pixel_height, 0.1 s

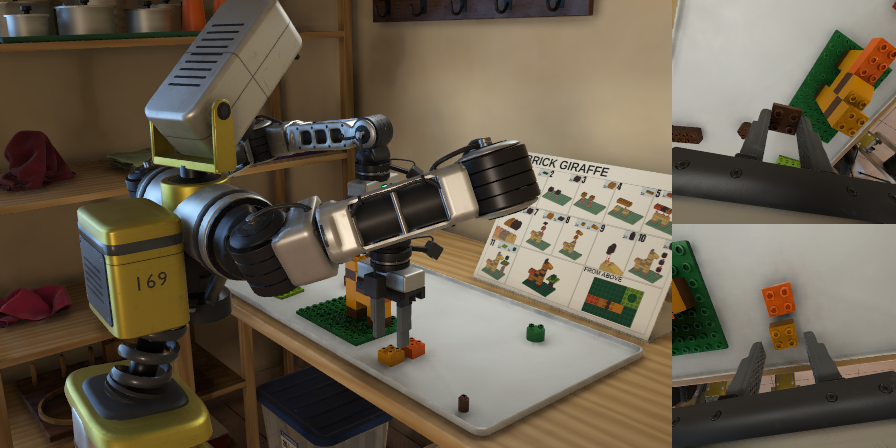R 76 496 1080, 0 100 0, 65 0 -76, 45. L 64 405 1332, 1 100 1, -61 1 -79, 31. Base. Camera 549, -1 27 96, 100 3 0

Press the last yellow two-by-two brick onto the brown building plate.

R390333053 L362236158499517501470 B500500500
